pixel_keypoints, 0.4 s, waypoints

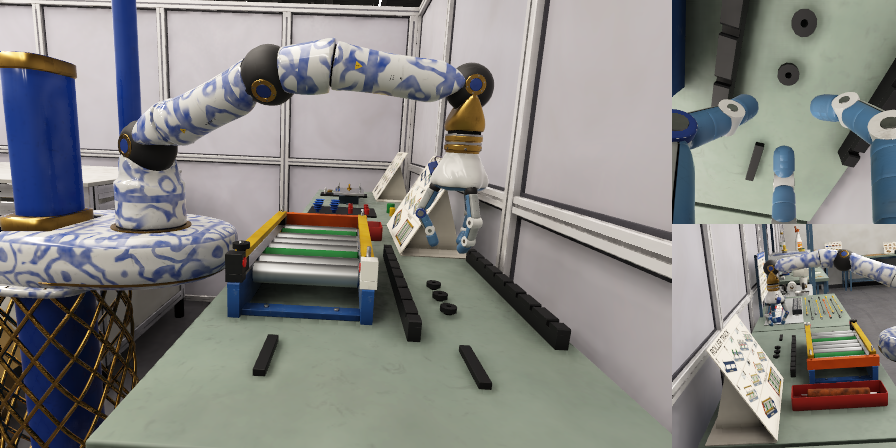R 201 28 693, -5 98 20, 96 10 -25, 45, tips 0 -30 147, 26 16 147, -27 15 146. Base. Camera 286, 4 -98 -19

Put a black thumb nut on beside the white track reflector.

R617520534593615530628621534i500500500m500500500 B500500500
